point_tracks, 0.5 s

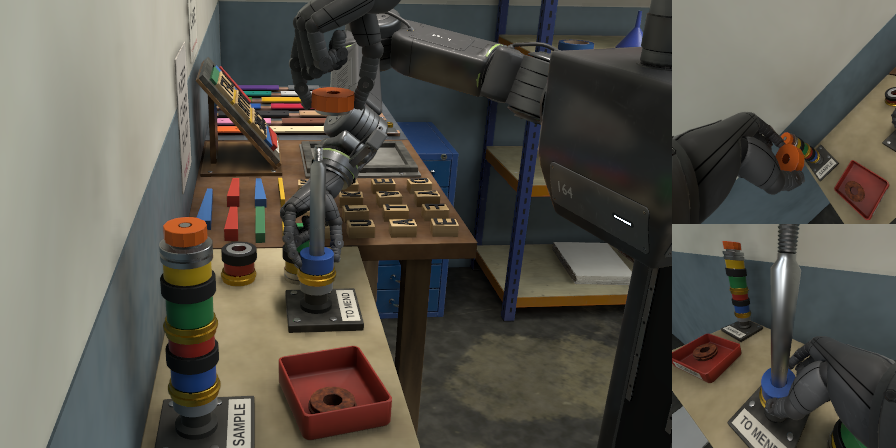R -26 42 959, 19 96 -19, -94 12 -33, 24, tips 11 14 104, 12 63 105, 5 38 53, -9 36 47, -18 35 42. L -4 -113 656, -3 92 39, 100 3 1, 20, tips 15 -16 104, 12 -60 105, 5 -37 53, -8 -36 47, -18 -35 42. Base. Camera 1346, 3 -92 -39
0: (298.3, 167.5, 0.981)
1: (330.7, 253.2, 0.966)
2: (298.7, 257.7, 0.951)
3: (0.011, 0.014, 0.104)
4: (0.012, 0.063, 0.105)
5: (0.005, 0.038, 0.053)
6: (-0.009, 0.036, 0.047)
7: (-0.018, 0.035, 0.042)
10: (334.4, -48.0, 0.610)
11: (353.5, 96.4, 0.656)
12: (308.2, 95.1, 0.656)
13: (0.015, -0.016, 0.104)
14: (0.012, -0.060, 0.105)
15: (0.005, -0.037, 0.053)
16: (-0.008, -0.036, 0.047)
17: (-0.018, -0.035, 0.042)
base: (0.000, 0.000, 0.000)

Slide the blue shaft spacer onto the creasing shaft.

0: (280.4, 138.2, 0.988)
1: (314.4, 222.6, 0.974)
2: (278.0, 227.1, 0.957)
3: (0.011, 0.008, 0.105)
4: (0.012, 0.069, 0.105)
5: (0.005, 0.038, 0.052)
6: (-0.009, 0.036, 0.046)
10: (334.5, -48.1, 0.610)
11: (344.9, 96.0, 0.656)
12: (316.8, 95.2, 0.656)
13: (0.015, -0.038, 0.098)
14: (0.015, -0.040, 0.099)
16: (-0.008, -0.035, 0.048)
